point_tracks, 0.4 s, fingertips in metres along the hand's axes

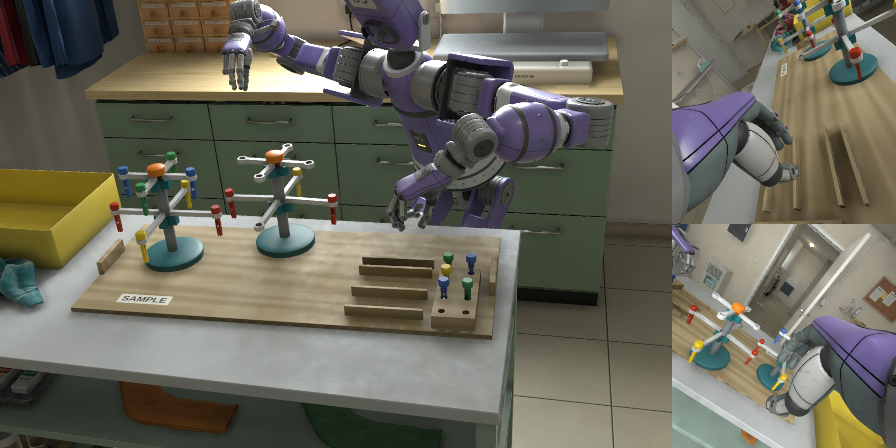R -241 -354 1997, 2 99 12, -19 12 -97, 46, tips 15 16 124, 24 77 125, 6 77 125, -10 40 66. L 153 -3 1587, -2 85 52, 100 -2 8, 27, tips 15 -26 124, 23 -68 125, 7 -68 126, -10 -40 66. Base. Camera 934, -9 -87 -48
0: (238.8, 35.9, 1.982)
1: (244.1, 84.7, 2.029)
2: (236.2, 83.4, 1.965)
3 thumb: (0.015, 0.016, 0.124)
4 index: (0.024, 0.077, 0.125)
5 middle: (0.006, 0.077, 0.125)
6 ring: (-0.010, 0.040, 0.066)
10: (415.0, 168.7, 1.525)
11: (422.0, 221.2, 1.589)
12: (399.1, 221.7, 1.586)
13 thumb: (0.015, -0.026, 0.124)
14 index: (0.023, -0.068, 0.125)
15 middle: (0.007, -0.068, 0.126)
16 ring: (-0.010, -0.040, 0.066)
base: (0.000, 0.000, 0.000)

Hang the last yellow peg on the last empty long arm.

0: (238.8, 36.0, 1.983)
1: (244.1, 84.8, 2.029)
2: (236.2, 83.5, 1.965)
3 thumb: (0.014, 0.016, 0.124)
4 index: (0.024, 0.078, 0.125)
6 ring: (-0.010, 0.040, 0.065)
10: (440.0, 189.6, 1.502)
11: (446.1, 243.2, 1.563)
12: (422.6, 239.5, 1.572)
13 thumb: (0.014, -0.026, 0.124)
14 index: (0.023, -0.067, 0.126)
